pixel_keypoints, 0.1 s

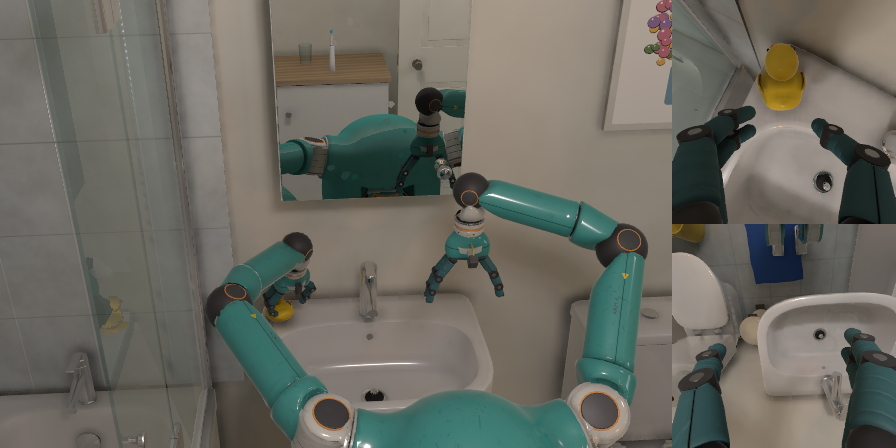R 268 142 1613, 2 88 47, -100 4 -3, 126, tips 0 -75 146, 12 74 147, -12 74 147. L -119 200 1936, -13 62 77, 90 -26 36, 62, tips 0 40 145, 12 -39 147, -12 -39 146. Camera 1998, -2 -88 -47

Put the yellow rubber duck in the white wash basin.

R630525500 L449560513460594513427609510t500500500i500500500m500500500
